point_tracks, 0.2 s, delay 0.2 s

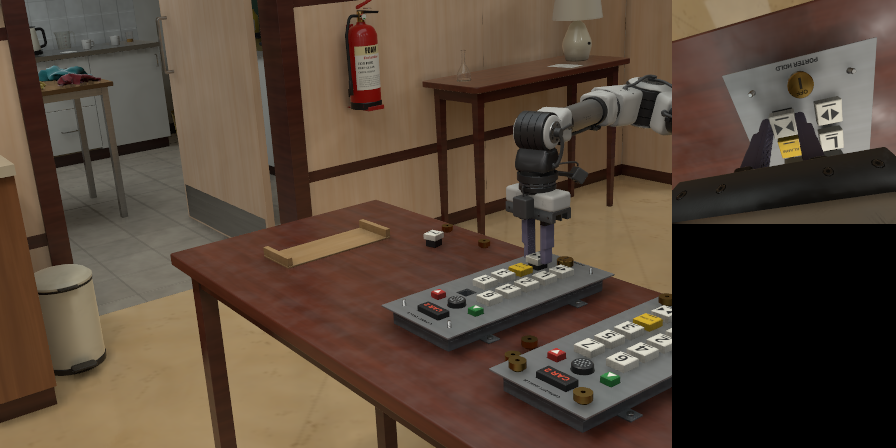R 360 53 1477, 8 95 30, 54 21 -81, 29. Base. Camera 585, -8 -95 -30
0: (536.5, 188.1, 1.441)
1: (526.9, 249.6, 1.497)
2: (547.2, 256.2, 1.457)
base: (0.000, 0.000, 0.000)

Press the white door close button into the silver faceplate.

0: (536.2, 198.9, 1.446)
1: (528.8, 260.5, 1.498)
2: (545.0, 265.9, 1.466)
